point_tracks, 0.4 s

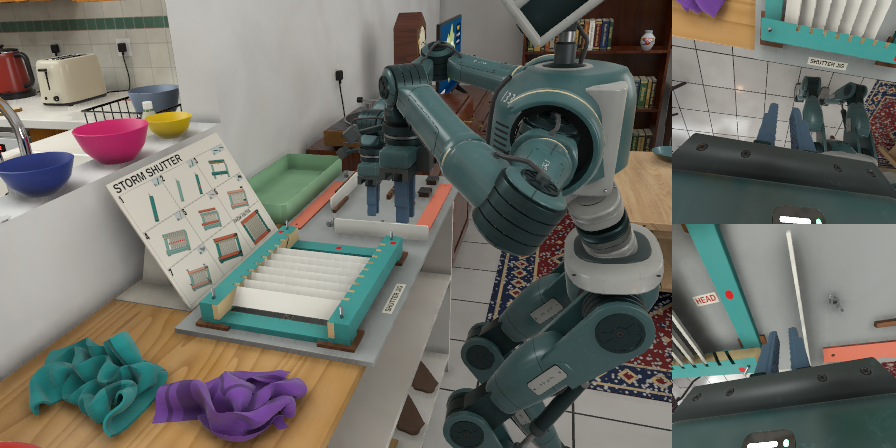R 90 -35 1411, 2 96 29, 33 -28 90, 15. L 115 -19 963, 6 92 39, 41 -38 83, 18. Base. Camera 616, -5 -92 -39
0: (372.5, 159.5, 1.376)
1: (370.4, 210.4, 1.395)
2: (374.3, 206.6, 1.427)
10: (403.6, 140.8, 0.916)
11: (407.9, 207.4, 0.979)
12: (400.7, 215.7, 0.947)
base: (0.000, 0.000, 0.000)

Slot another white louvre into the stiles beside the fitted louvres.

0: (377.5, 161.5, 1.386)
1: (376.7, 211.1, 1.416)
2: (380.3, 206.1, 1.447)
10: (403.5, 140.8, 0.916)
11: (407.8, 207.4, 0.979)
12: (400.6, 215.7, 0.947)
